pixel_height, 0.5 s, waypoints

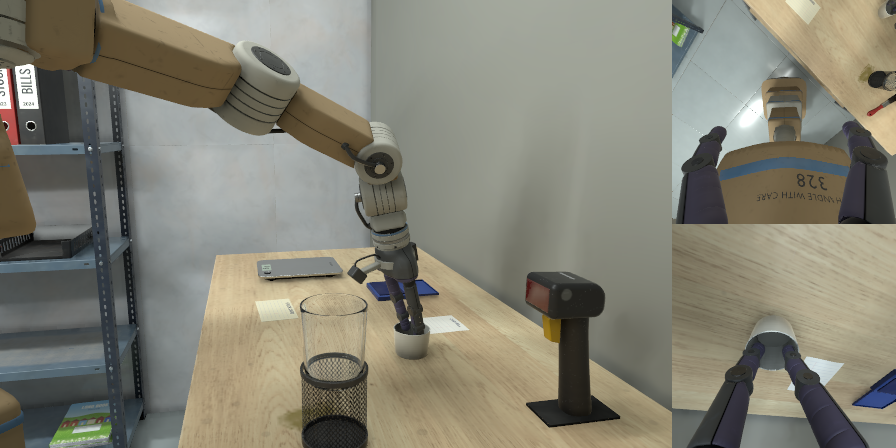R 119 320 816, 20 96 19, -47 -8 88, 20, tips 0 -31 157, 0 5 155. L -380 -116 820, 0 100 0, 83 0 -56, 126, tips 0 75 146, 0 -74 147. Camera 375, 0 18 98, 100 1 0

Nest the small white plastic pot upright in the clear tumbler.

R405319056500500500513t500491500i500511502 L092057491500500500500
